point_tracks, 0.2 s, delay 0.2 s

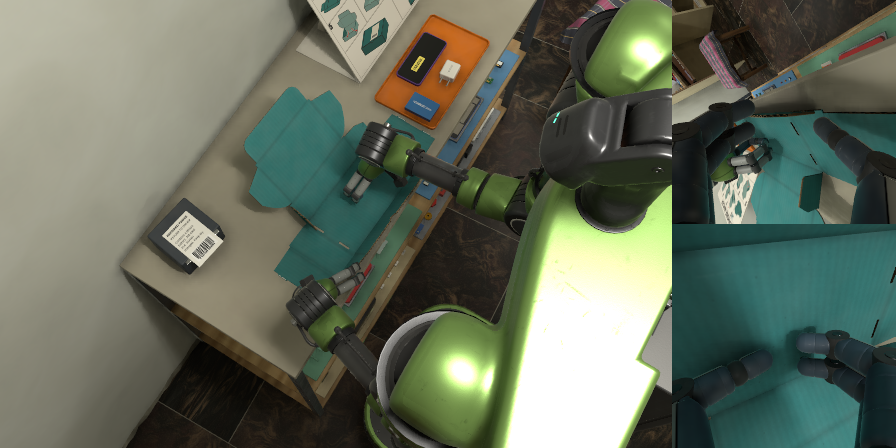R 53 -78 1653, -31 54 78, -54 58 -61, 19, tips 0 -18 128, 12 18 131, -12 18 131. L 16 113 1533, 50 -27 82, -75 34 57, 53, tips 0 36 145, 12 -34 147, -12 -34 146. Base. Camera 2325, -5 -36 -93
0: (376.2, 157.5, 1.559)
1: (362.2, 184.8, 1.665)
2: (353.4, 194.0, 1.641)
3: (0.000, -0.018, 0.128)
4: (0.012, 0.018, 0.131)
5: (-0.012, 0.018, 0.131)
10: (312.9, 296.0, 1.434)
11: (329.9, 280.9, 1.554)
12: (355.5, 270.9, 1.512)
13: (0.000, 0.036, 0.145)
14: (0.012, -0.034, 0.147)
15: (-0.012, -0.034, 0.146)
base: (0.000, 0.000, 0.000)

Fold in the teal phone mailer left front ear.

0: (377.8, 160.3, 1.570)
1: (366.3, 185.2, 1.682)
2: (352.4, 199.7, 1.644)
3: (0.000, -0.041, 0.137)
10: (331.1, 288.8, 1.446)
11: (346.7, 274.5, 1.565)
12: (372.6, 264.4, 1.523)
13: (0.000, 0.036, 0.146)
14: (0.012, -0.035, 0.147)
